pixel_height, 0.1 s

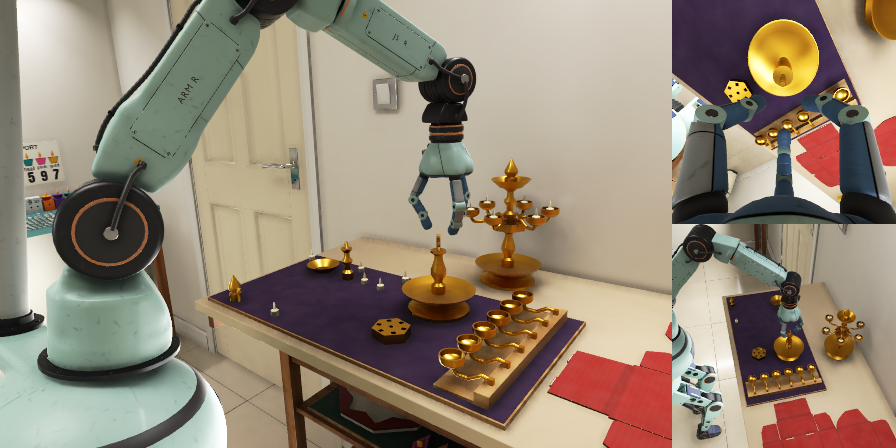R 191 221 817, -1 100 0, 94 0 -34, 47, tips 0 -32 147, 27 16 147, -27 16 147. Base. Camera 418, -1 25 97, 100 6 0

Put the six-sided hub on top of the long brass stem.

R443217207500501500504t500497500i503502500m497501500 B500500500
